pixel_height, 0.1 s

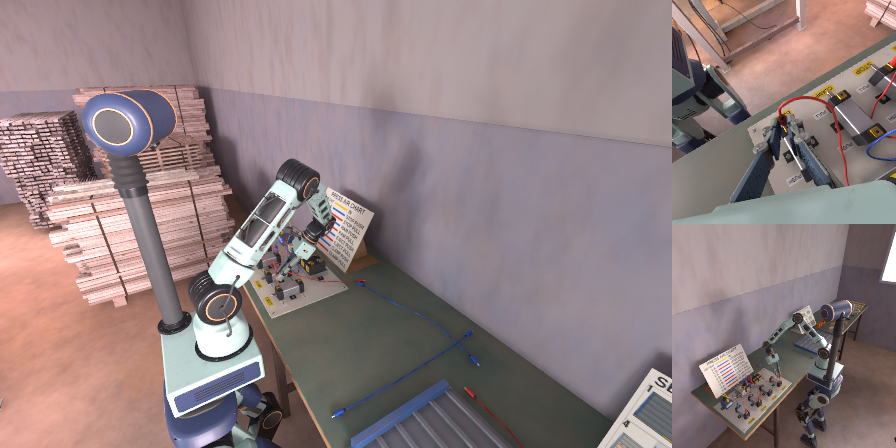R -227 701 1012, -63 77 -14, -22 0 98, 13. Base. Camera 818, -1 43 90, 100 2 0

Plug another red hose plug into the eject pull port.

R280274112500500500487 B500500500
